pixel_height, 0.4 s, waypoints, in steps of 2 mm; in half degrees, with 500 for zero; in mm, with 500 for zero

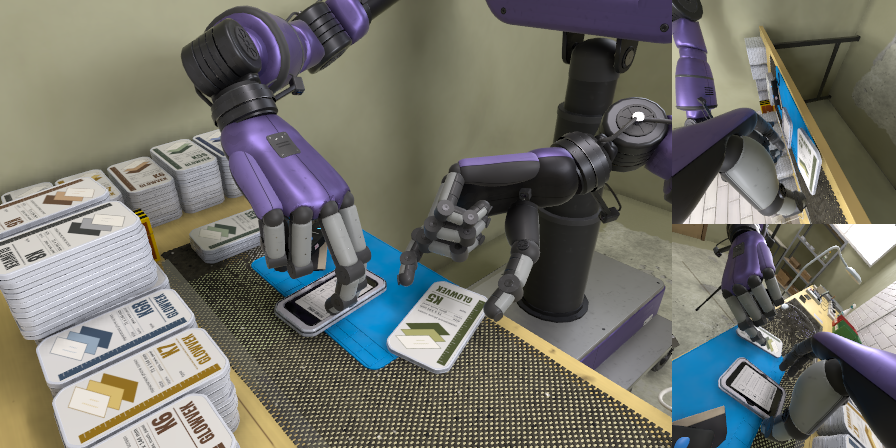R -64 456 617, -5 100 -7, 68 -2 -74, 112, tips 26 11 218, 41 149 219, 11 149 219, -17 72 113, -37 69 102. L 138 465 587, -50 51 -70, 82 2 -58, 72, tips 27 -15 218, 27 -150 219, 11 -76 130, -17 -70 115, -37 -69 104. Camera 1288, -3 51 86, 100 6 0

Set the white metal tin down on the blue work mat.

R298223452500500500509t501496500i500506500m500506500r500498503l501499502 L458243445500499500508t500506500i500494500m500500499r500500501l500500499
